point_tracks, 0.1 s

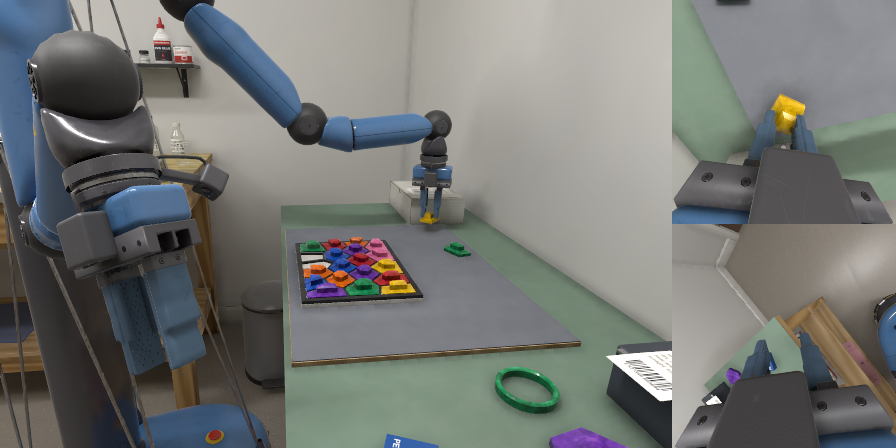R -135 100 335, 28 96 -3, -83 26 49, 39. L 248 -31 1122, 0 95 31, -94 -10 31, 23. Base. Camera 377, 1 -95 -31
0: (122.0, 203.8, 0.338)
1: (188.3, 345.3, 0.321)
2: (140.5, 353.9, 0.350)
10: (432.1, 166.1, 1.085)
11: (420.8, 210.6, 1.129)
12: (437.2, 212.1, 1.116)
base: (0.000, 0.000, 0.000)

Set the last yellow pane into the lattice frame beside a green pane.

0: (121.3, 203.7, 0.338)
1: (187.8, 345.2, 0.321)
2: (140.0, 353.9, 0.349)
10: (419.0, 165.3, 1.055)
11: (411.7, 211.6, 1.093)
12: (419.8, 211.8, 1.092)
base: (0.000, 0.000, -0.001)
